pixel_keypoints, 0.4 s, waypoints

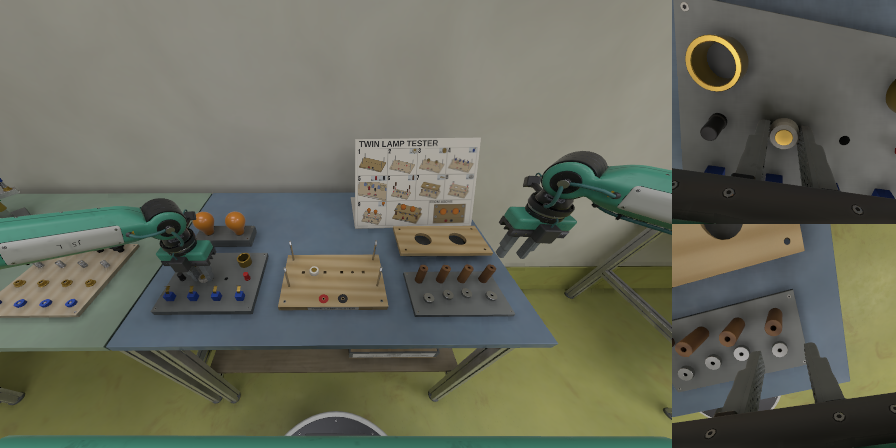R 423 68 539, 0 74 67, 100 4 -5, 38. L -367 143 618, 0 74 67, 100 -1 0, 27. Base. Head 0 42. Camera 554, 0 -74 -67

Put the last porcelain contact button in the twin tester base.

R704483500 L344514449372563455358563456 B500500499 E499500
